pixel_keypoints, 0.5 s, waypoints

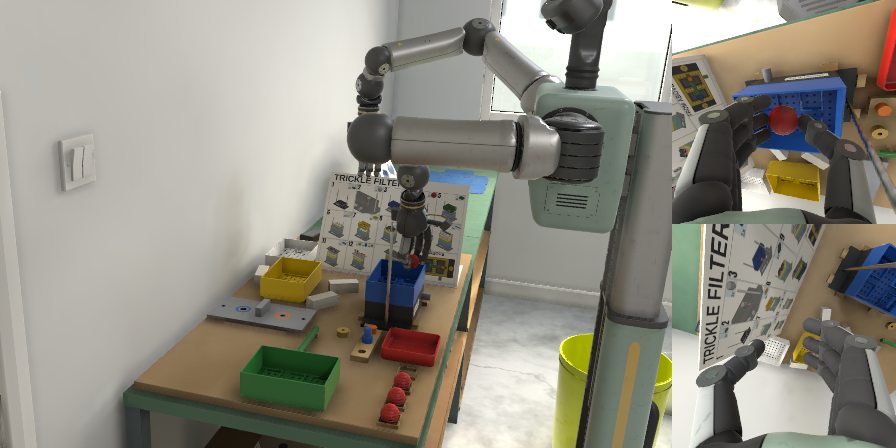R 85 -157 1928, -3 95 30, 18 30 -94, 44, tips 0 -32 145, 23 30 147, 0 30 147, -23 30 147. L 188 85 1686, 4 86 52, -50 47 -73, 33, tips 0 25 146, 23 -23 146, 0 -25 147, -23 -22 147. Base. Camera 739, 4 -96 -29

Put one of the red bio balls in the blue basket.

R531353500527412498531419502t500500500i500500500m500500500r500500500 L555494535554558539557545533t500497499i500500500m500504499r500501500 B500500500
